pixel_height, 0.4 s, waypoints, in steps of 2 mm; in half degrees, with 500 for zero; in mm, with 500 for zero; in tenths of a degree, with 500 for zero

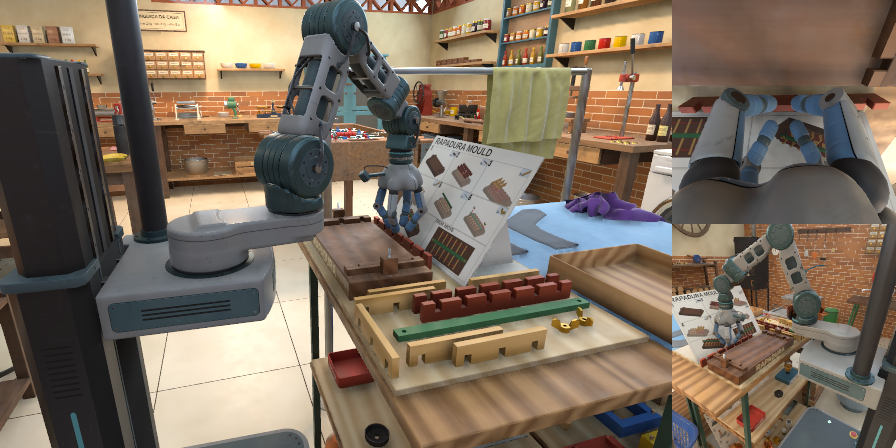R 163 333 1014, 3 100 1, 48 -2 88, 33, tips 0 -26 157, 26 0 157, 0 26 157, -25 0 157. Base. Camera 1187, 0 31 95, 100 1 0

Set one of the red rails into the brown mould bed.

R399225424499499502499t500500499i500500500m500500500r500500500 B500500500
